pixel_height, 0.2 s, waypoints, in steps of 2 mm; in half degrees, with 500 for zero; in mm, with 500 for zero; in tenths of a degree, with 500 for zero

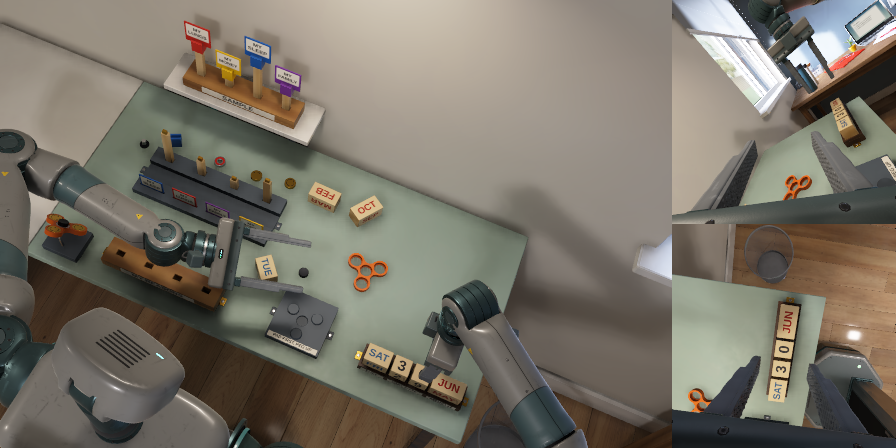R 303 1332 427, -2 100 0, -39 0 -92, 66. L 53 1316 596, 99 10 -10, -14 49 -86, 76. Base. Camera 2269, 8 88 46, 100 -9 0

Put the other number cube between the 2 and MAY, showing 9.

done
